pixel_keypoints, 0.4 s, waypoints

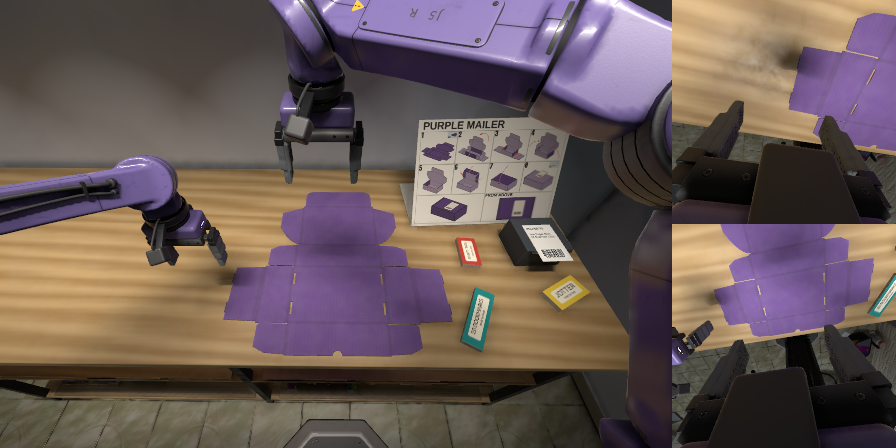R -24 -84 463, 0 64 77, 100 0 0, 94. L -290 70 596, 0 65 76, 100 0 0, 94. Base. Head 0 50. Camera 665, 0 -64 -77

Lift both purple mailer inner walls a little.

R512359652487416677546416651 L337492500 B500500500
